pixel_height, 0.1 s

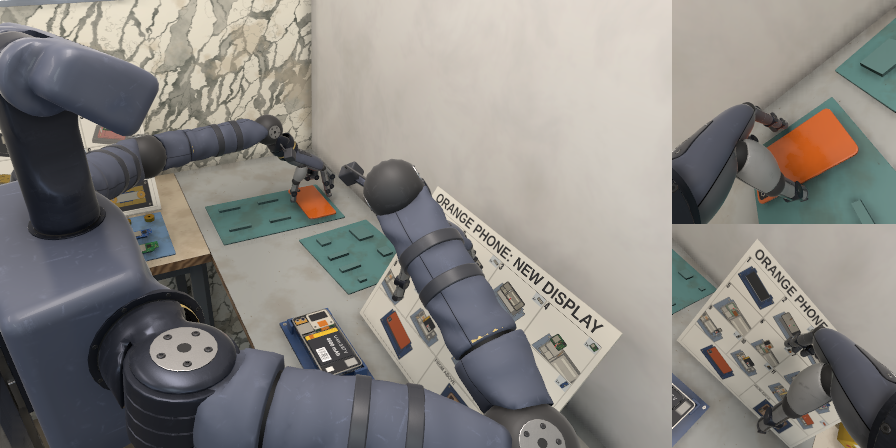R 148 512 648, 0 100 0, 78 0 63, 96, tips 15 -12 123, 21 106 124, 4 106 125, -13 107 122, -28 104 102. L -49 716 1257, 2 100 0, -91 2 -41, 85, tips 15 4 125, 24 -94 128, 6 -98 125, -10 -40 66, -21 -39 60. Base. Camera 749, 1 54 84, 100 -2 0

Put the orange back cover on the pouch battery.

R425277237 L311197019500500500499t500500500i500496498m500500500l499500500 B500500500
